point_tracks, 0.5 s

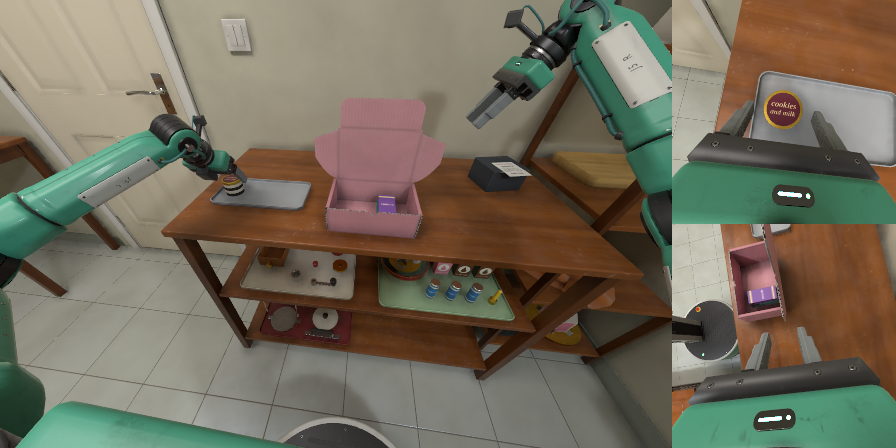R 319 -239 509, -54 58 61, 15 -64 75, 40. L -329 -143 688, 8 22 97, 99 9 -10, 85. Base. Head 8 40. Camera 398, 0 -76 -65
0: (532.3, 64.2, 0.436)
1: (479.9, 121.6, 0.486)
2: (471.4, 114.1, 0.531)
10: (202.2, 156.3, 0.571)
11: (244.1, 177.6, 0.682)
12: (211.8, 175.3, 0.693)
base: (0.000, 0.000, 0.000)
head: (0.141, 0.699)

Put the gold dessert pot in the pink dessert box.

0: (532.6, 64.1, 0.435)
1: (480.0, 121.6, 0.485)
2: (471.6, 114.0, 0.530)
10: (209.1, 162.3, 0.599)
11: (248.5, 181.7, 0.710)
12: (217.1, 179.4, 0.721)
head: (0.142, 0.700)
